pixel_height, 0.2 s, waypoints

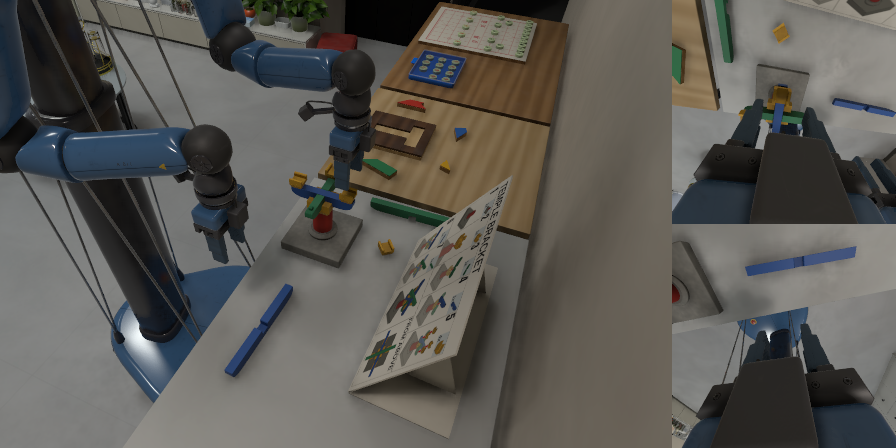R -189 662 581, 0 100 0, -41 0 -91, 46. L 37 618 742, 0 100 0, -42 0 -91, 57. Base. Camera 842, 1 72 70, 100 -2 0

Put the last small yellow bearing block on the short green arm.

R228245179 L348173224500500500500 B504500470
